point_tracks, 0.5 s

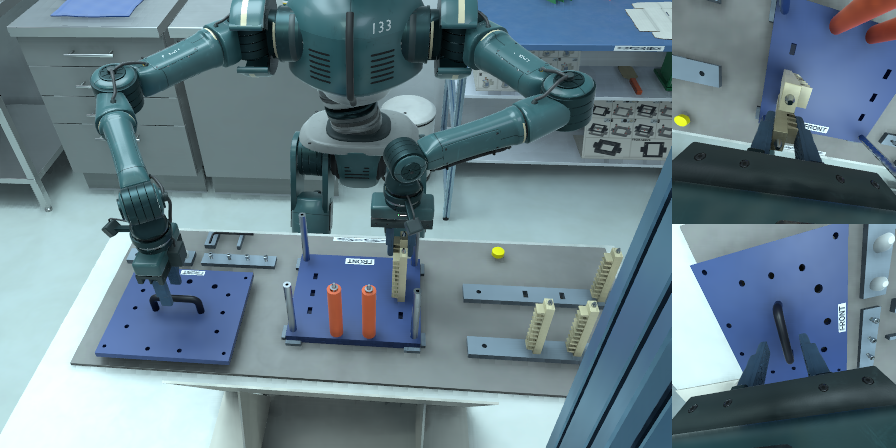R -308 121 1084, 4 74 67, 9 -67 74, 42. L 123 47 1115, 4 74 67, -99 -4 10, 26. Base. Camera 901, -4 -74 -67
0: (153.9, 241.6, 1.004)
1: (164.5, 300.9, 1.061)
2: (174.7, 275.8, 1.107)
10: (401.8, 199.5, 1.035)
11: (387.3, 247.0, 1.118)
12: (411.2, 248.1, 1.113)
base: (0.000, 0.000, 0.000)

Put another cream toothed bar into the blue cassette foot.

0: (154.0, 241.8, 1.003)
1: (164.6, 301.1, 1.061)
2: (174.8, 275.9, 1.107)
10: (401.8, 200.1, 1.035)
11: (382.4, 247.2, 1.119)
12: (416.3, 248.9, 1.112)
